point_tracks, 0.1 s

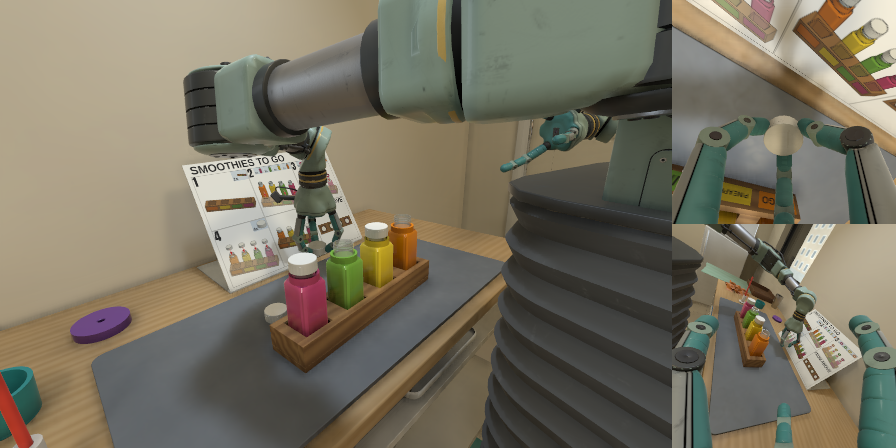R 402 -185 682, -95 21 -24, -30 -30 91, 142, tips 0 -82 147, 71 41 147, -71 41 147. L -43 50 738, 3 90 43, -26 -41 87, 34, tips 0 25 146, 22 -13 146, -21 -12 146. Base. Camera 346, -5 -95 -31
0: (565.6, 128.7, 0.711)
1: (557.7, 138.8, 0.608)
2: (494.0, 134.9, 0.755)
3: (0.000, -0.082, 0.147)
4: (0.071, 0.041, 0.147)
5: (-0.071, 0.041, 0.147)
10: (313.1, 196.1, 0.686)
11: (314.1, 239.3, 0.761)
12: (319.0, 250.2, 0.714)
13: (0.000, 0.025, 0.146)
14: (0.022, -0.013, 0.146)
15: (-0.021, -0.012, 0.146)
base: (0.000, 0.000, 0.000)

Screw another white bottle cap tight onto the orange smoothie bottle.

0: (565.8, 128.3, 0.709)
1: (557.9, 138.6, 0.607)
2: (494.1, 134.6, 0.754)
10: (314.1, 177.4, 0.638)
11: (312.9, 217.8, 0.730)
12: (321.4, 227.4, 0.704)
13: (0.000, 0.003, 0.136)
14: (-0.004, 0.003, 0.130)
15: (0.006, 0.003, 0.130)
